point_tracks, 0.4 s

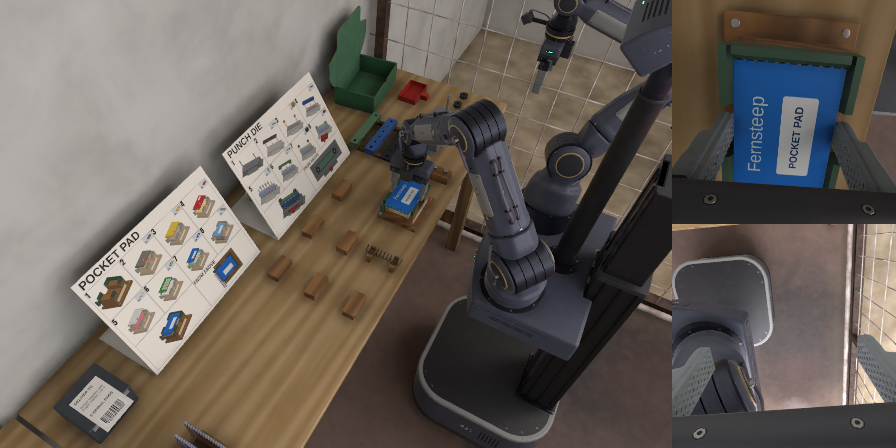R 559 -396 1432, 0 64 77, 50 -66 56, 110. L 208 -97 1531, 0 64 77, 87 39 -32, 76. Base. Camera 1196, 0 -64 -77
0: (556.4, 35.6, 1.340)
1: (535.2, 88.8, 1.395)
2: (548.8, 64.2, 1.468)
10: (412.0, 159.1, 1.439)
11: (422.4, 195.7, 1.516)
12: (392.3, 183.5, 1.546)
base: (0.000, 0.000, 0.000)

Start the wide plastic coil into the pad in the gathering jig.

0: (556.4, 35.6, 1.340)
1: (535.3, 88.8, 1.396)
2: (548.9, 64.2, 1.468)
10: (412.0, 158.7, 1.438)
11: (424.7, 196.2, 1.513)
12: (390.1, 182.2, 1.548)
